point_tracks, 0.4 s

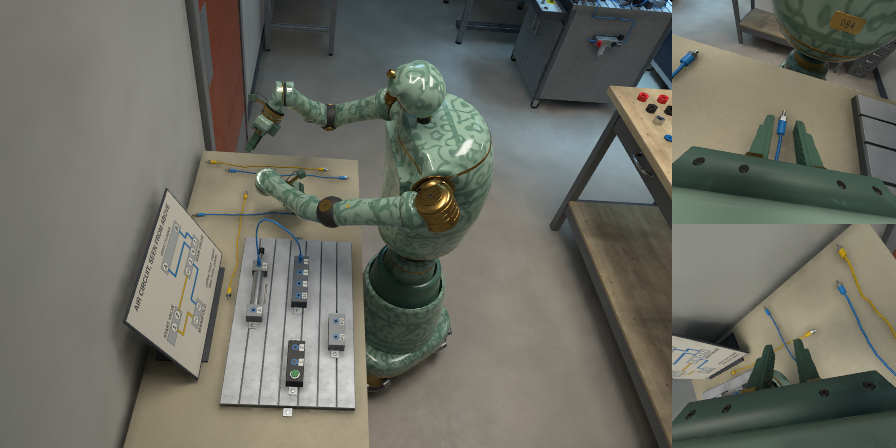R -278 -254 1695, -56 72 41, 20 -36 91, 28. L -66 -52 1782, 75 40 53, 7 74 -66, 28. Base. Camera 1324, 8 -67 -74
0: (268.8, 116.1, 1.646)
1: (247.5, 147.2, 1.674)
2: (252.6, 143.9, 1.717)
10: (288.0, 192.9, 1.718)
11: (316.1, 213.0, 1.766)
12: (315.5, 203.0, 1.797)
base: (0.000, 0.000, 0.000)

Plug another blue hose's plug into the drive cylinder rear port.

0: (268.8, 116.1, 1.646)
1: (247.6, 147.2, 1.674)
2: (252.6, 143.9, 1.717)
10: (290.0, 198.5, 1.739)
11: (318.4, 217.5, 1.784)
12: (317.7, 207.5, 1.816)
